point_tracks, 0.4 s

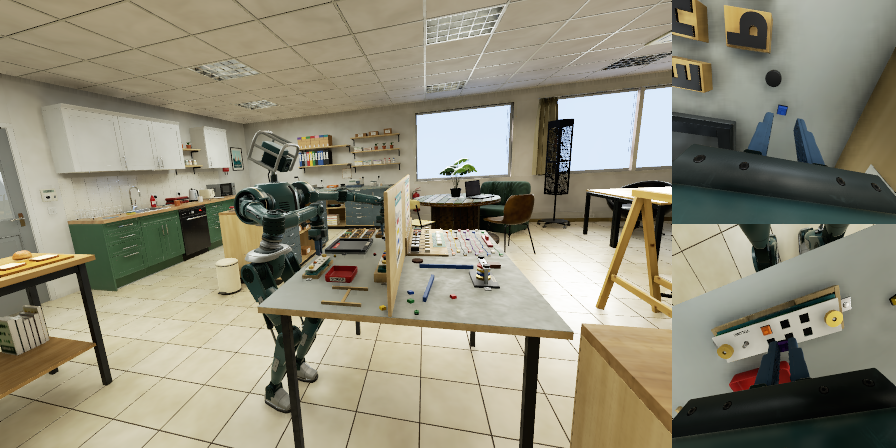R -83 137 1467, 7 98 19, 38 -20 91, 13. L 325 61 1942, 7 98 19, 94 0 -34, 30. Base. Camera 492, -7 -98 -19
0: (316.2, 227.0, 1.444)
1: (316.6, 251.8, 1.452)
2: (319.5, 249.9, 1.482)
10: (384.2, 214.2, 1.920)
11: (388.6, 232.4, 1.934)
12: (381.0, 232.3, 1.951)
base: (0.000, 0.000, 0.000)

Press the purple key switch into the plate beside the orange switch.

0: (316.0, 229.9, 1.421)
1: (316.8, 255.0, 1.430)
2: (318.9, 253.2, 1.458)
10: (384.1, 214.3, 1.920)
11: (388.6, 232.4, 1.934)
12: (381.0, 232.4, 1.951)
